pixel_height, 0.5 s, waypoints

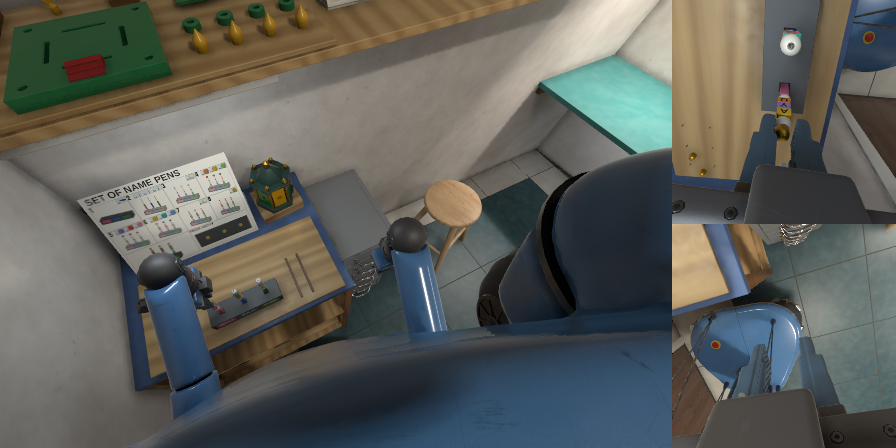R 134 728 285, -3 100 9, 94 0 35, 28. L -344 756 200, 0 100 1, 35 0 -94, 17. Base. Camera 927, 0 87 50, 100 0 0

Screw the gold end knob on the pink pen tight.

L205300171500367499500 B500500500
